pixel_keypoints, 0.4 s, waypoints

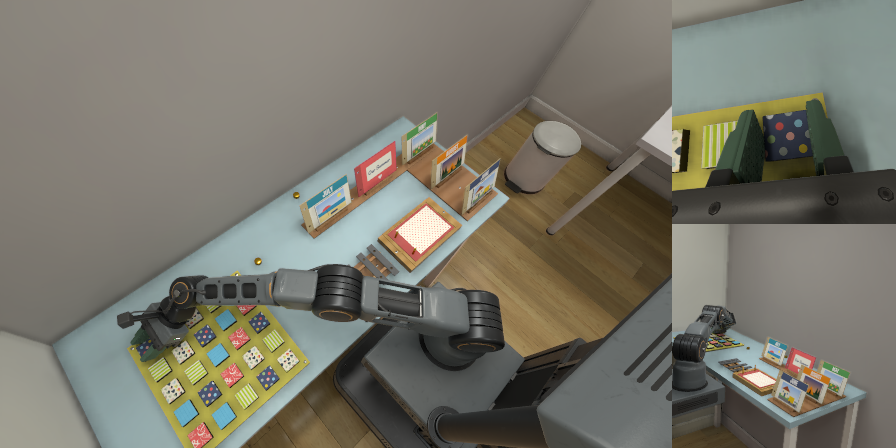R -446 289 831, -66 73 19, -65 -67 34, 38. Base. Camera 920, 5 -50 -86

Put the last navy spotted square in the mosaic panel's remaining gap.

R339629500315694500304669497 B500500500
